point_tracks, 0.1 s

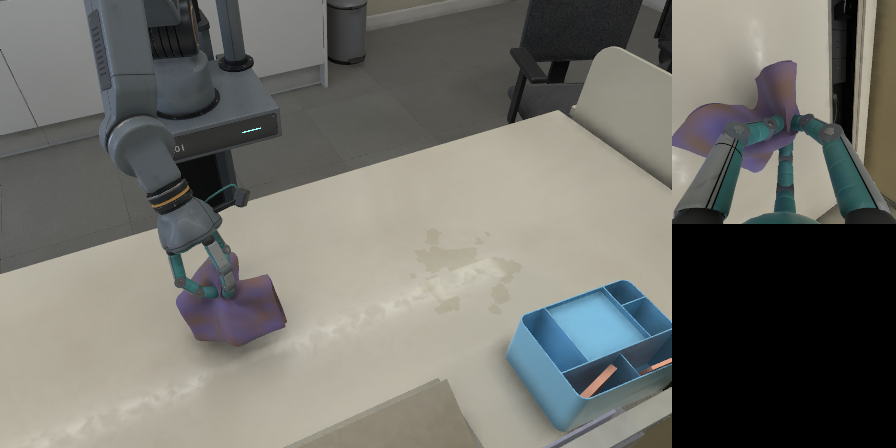R -175 96 799, 39 84 38, -22 49 -84, 9, tips 0 -7 145, 8 9 148, -14 11 142. Camera 768, 0 -71 -70
0: (184.5, 220.3, 0.753)
1: (226.8, 279.4, 0.811)
2: (219.3, 290.3, 0.787)
3: (0.000, -0.007, 0.145)
4: (0.008, 0.009, 0.148)
5: (-0.014, 0.011, 0.142)

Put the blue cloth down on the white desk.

0: (147.6, 232.1, 0.757)
1: (193.5, 288.9, 0.820)
2: (175.0, 308.1, 0.779)
3: (0.000, 0.023, 0.122)
4: (-0.030, -0.018, 0.107)
5: (0.010, -0.006, 0.123)
